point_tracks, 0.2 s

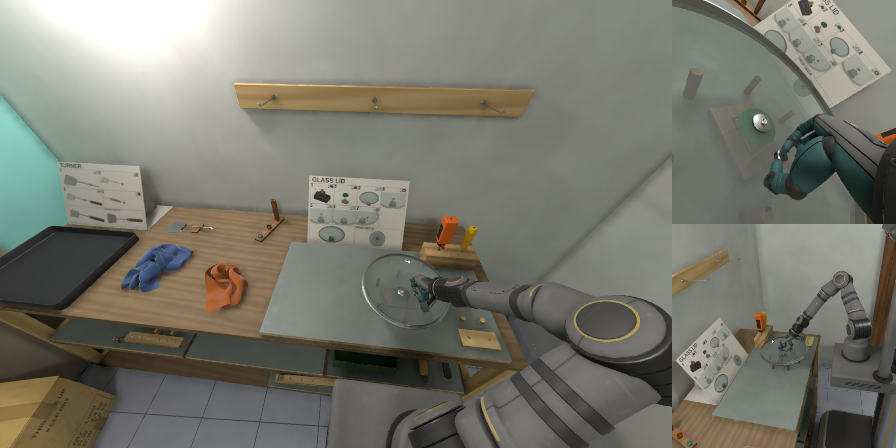R 275 241 767, -1 73 68, -24 -66 71, 8, tips 16 24 90, 15 51 91, 5 38 52. Base. Camera 747, 0 -75 -67
0: (425.4, 273.0, 0.685)
1: (417.6, 297.0, 0.757)
2: (413.5, 289.7, 0.777)
3: (0.016, 0.024, 0.090)
4: (0.015, 0.051, 0.091)
5: (0.005, 0.038, 0.052)
base: (0.000, 0.000, 0.000)

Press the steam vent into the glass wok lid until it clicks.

0: (425.3, 273.2, 0.685)
1: (417.8, 297.7, 0.756)
2: (413.1, 289.3, 0.778)
3: (0.016, 0.020, 0.090)
4: (0.015, 0.053, 0.091)
